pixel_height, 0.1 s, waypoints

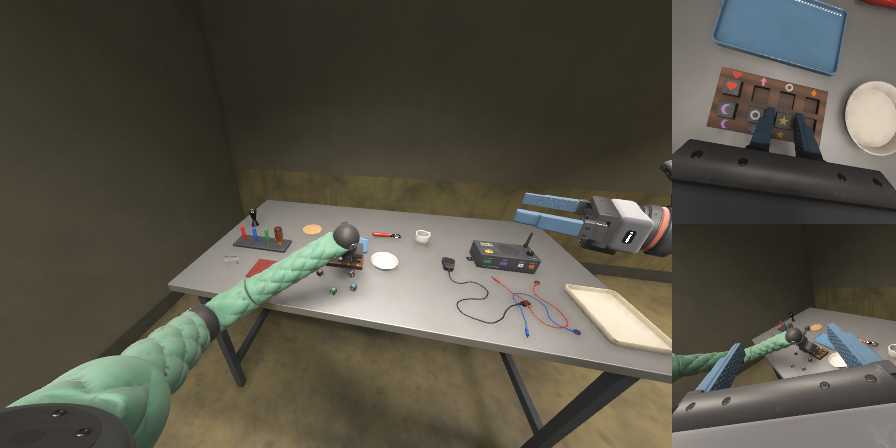R 335 171 353, -73 7 67, 68 7 73, 110. L 53 580 725, 10 84 53, 98 0 -18, 26. Camera 615, 0 50 87, 100 0 0

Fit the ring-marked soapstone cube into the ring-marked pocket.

R528206444500500500500 L348256043499500500500
